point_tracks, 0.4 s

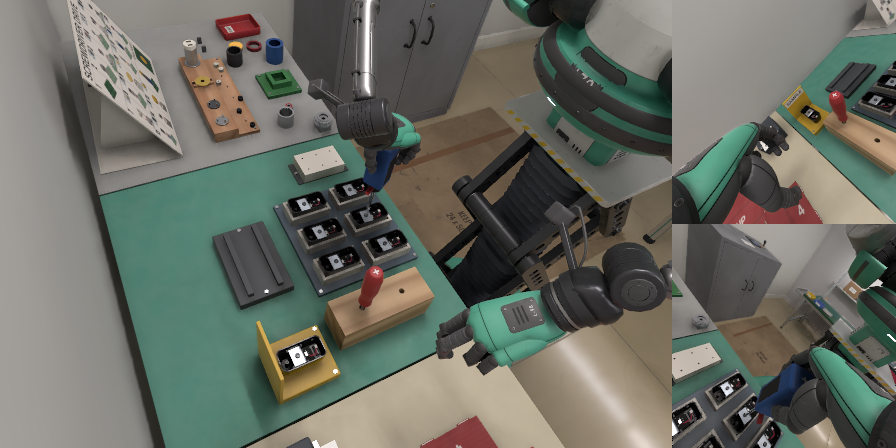R 81 -122 837, -7 50 86, 65 -63 42, 36, tips 12 21 124, 22 71 125, 4 73 125, -14 66 122, -27 67 109. L 185 162 622, -11 57 82, 97 -10 20, 54, tips 15 -12 124, 23 -81 125, 6 -81 126, -10 -40 66, -21 -40 59. Base. Camera 1584, 11 -59 -80
0: (390.7, 110.9, 0.733)
1: (369.6, 165.9, 0.825)
2: (388.1, 148.6, 0.848)
3: (0.012, 0.021, 0.124)
4: (0.022, 0.071, 0.125)
5: (0.004, 0.073, 0.125)
6: (-0.014, 0.066, 0.122)
7: (-0.027, 0.067, 0.109)
10: (506.5, 304.5, 0.524)
11: (493.7, 337.1, 0.630)
12: (444.7, 345.1, 0.615)
13: (0.015, -0.012, 0.124)
14: (0.023, -0.081, 0.125)
15: (0.006, -0.081, 0.126)
16: (-0.010, -0.040, 0.066)
17: (-0.021, -0.040, 0.059)
base: (0.000, 0.000, 0.000)

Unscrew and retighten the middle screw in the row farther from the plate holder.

0: (391.6, 109.4, 0.730)
1: (372.7, 162.2, 0.825)
2: (386.4, 149.9, 0.842)
3: (0.017, 0.062, 0.108)
4: (0.020, 0.047, 0.118)
5: (0.004, 0.059, 0.121)
6: (-0.013, 0.063, 0.121)
10: (506.7, 304.8, 0.524)
11: (493.9, 337.2, 0.630)
12: (444.8, 345.3, 0.615)
17: (-0.021, -0.040, 0.060)
